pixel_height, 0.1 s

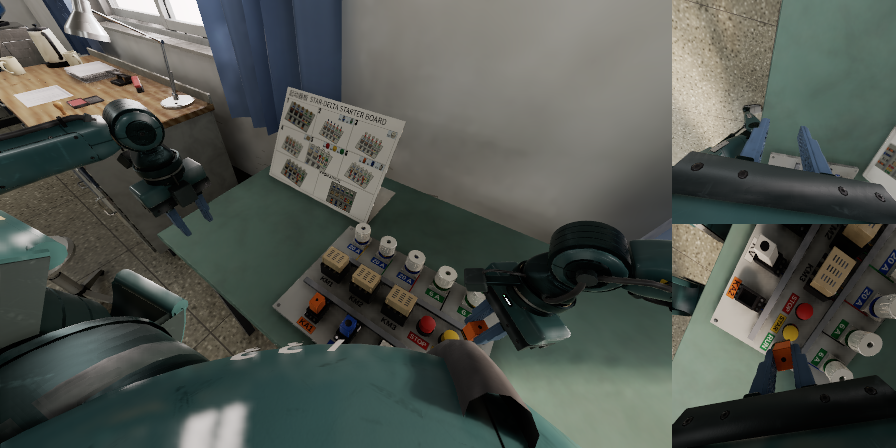R 241 428 156, -16 99 -2, -14 0 99, 21. L -292 376 355, 2 100 1, 60 -2 80, 40. Base. Head 25 47. Camera 549, 0 73 68, 100 0 0

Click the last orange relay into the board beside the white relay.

R456349120499455500479 L195221173 B500500500
